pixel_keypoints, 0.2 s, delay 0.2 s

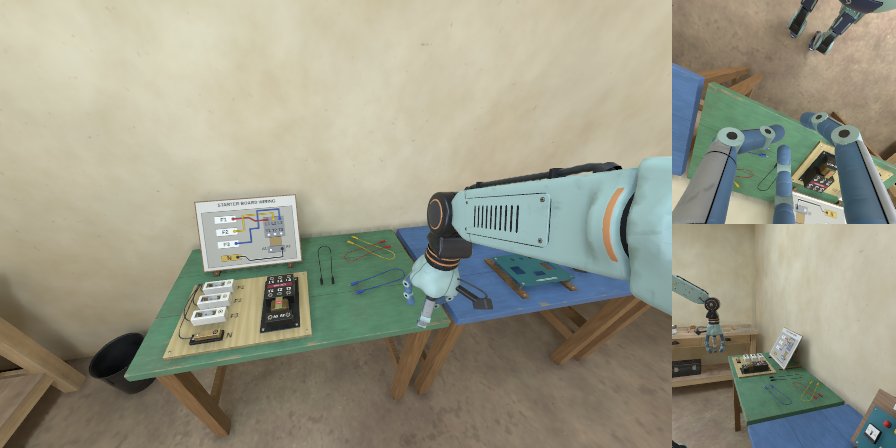R 197 191 505, 0 83 56, -99 7 -10, 30, tips 0 -8 142, 26 15 151, -27 15 151. Base. Head -7 34. Camera 745, 0 -83 -56

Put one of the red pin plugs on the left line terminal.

R599569500594623499577626501t500533470i489493496m512494496
